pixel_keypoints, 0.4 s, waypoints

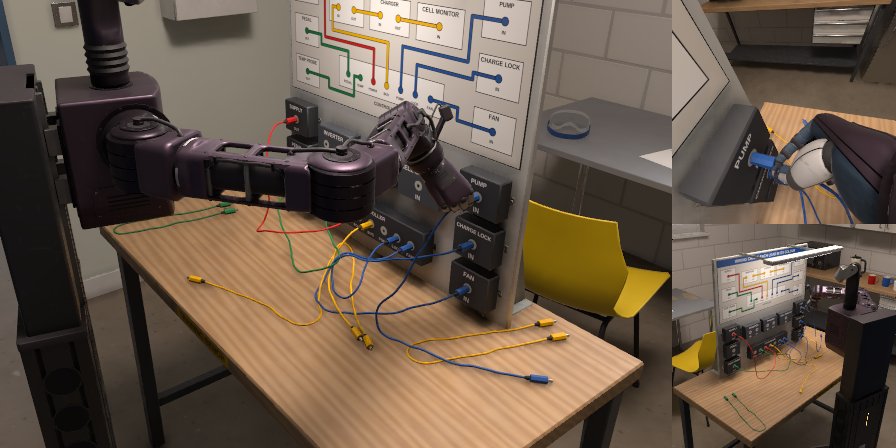R 234 -42 1181, 36 38 86, 53 68 -52, 0, tips 12 33 104, 13 47 106, 5 37 54, -8 33 49, -18 35 44. Base. Camera 1568, 0 -89 -45

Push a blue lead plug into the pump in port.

R613420504623459504630469504t504515494i504480491m500501498r500501499l500501499 B500500500
